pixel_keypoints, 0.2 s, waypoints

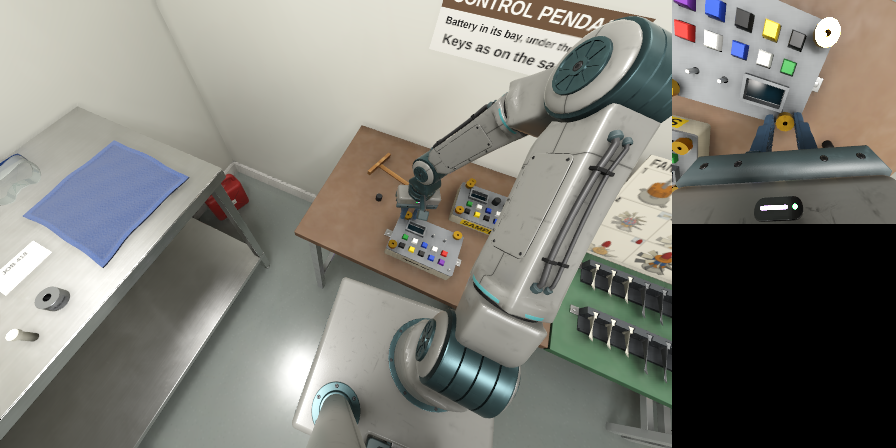R 225 -29 834, 0 47 88, -100 -5 2, 27. Base. Camera 785, 0 -47 -88

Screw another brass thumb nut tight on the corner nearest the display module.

R582451500577488496567481504 B500500500
